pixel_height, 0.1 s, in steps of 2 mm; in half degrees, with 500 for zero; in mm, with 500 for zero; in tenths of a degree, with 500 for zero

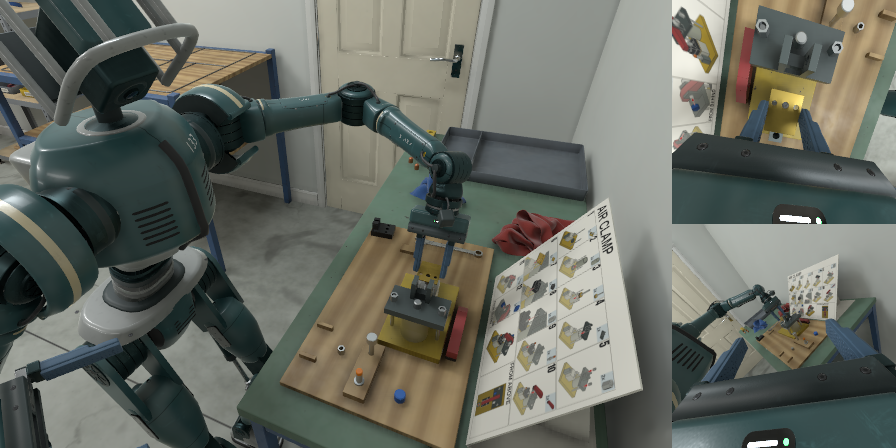R -236 393 231, 84 7 53, 49 30 -82, 110. L 176 572 611, -14 94 -31, -92 0 40, 43. Base. Camera 1542, -2 60 80, 100 3 0

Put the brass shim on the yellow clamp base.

R121398574 L428271480501501499490 B500500500
